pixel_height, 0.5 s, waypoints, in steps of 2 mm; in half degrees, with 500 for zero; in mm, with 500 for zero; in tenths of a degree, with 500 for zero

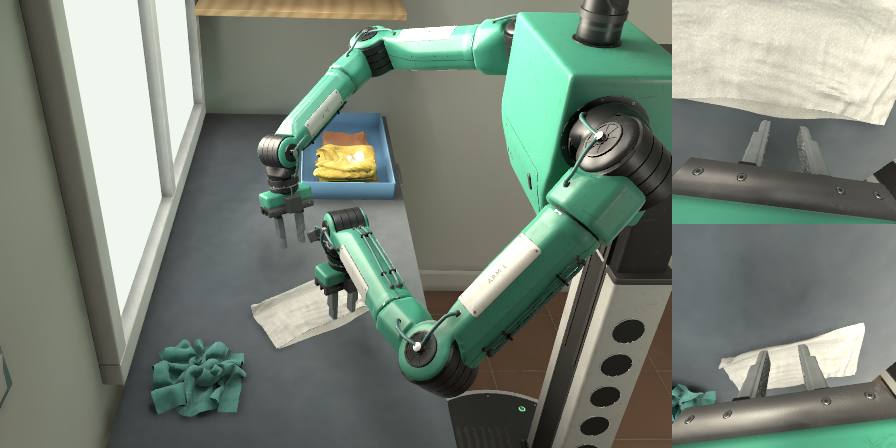R -69 902 1286, 15 96 -23, 85 -1 52, 35. L 46 952 1108, 1 100 0, 85 -1 53, 34. Base. Camera 1782, 2 55 83, 100 -3 0

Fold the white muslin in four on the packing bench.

R291239440 L338319397499500501500 B500500500
